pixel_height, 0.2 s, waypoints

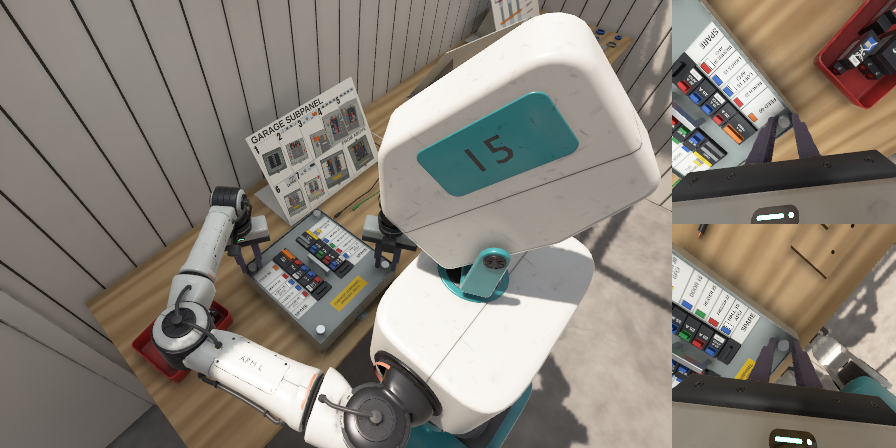R 119 860 516, 0 100 1, 97 0 -26, 30. L -235 859 514, 0 100 -1, -96 0 -28, 30. Base. Camera 946, -1 80 60, 100 1 0

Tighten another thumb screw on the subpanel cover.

R385263087500441500500 L251264087500441500500 B500500500
